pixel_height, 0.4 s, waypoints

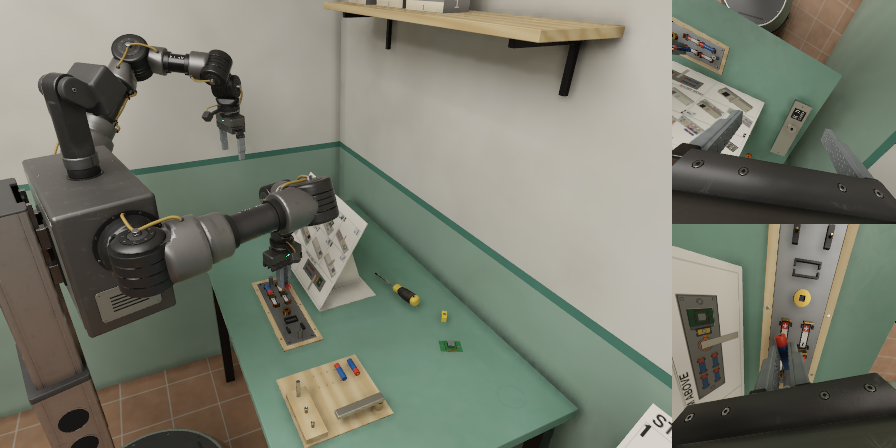R -150 809 1117, 0 100 0, -71 0 -71, 13. L -335 510 1435, 0 100 0, -62 0 79, 110. Base. Camera 874, 0 48 88, 100 -1 0

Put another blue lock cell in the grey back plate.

R278276053500541500487 L232150365 B500500500
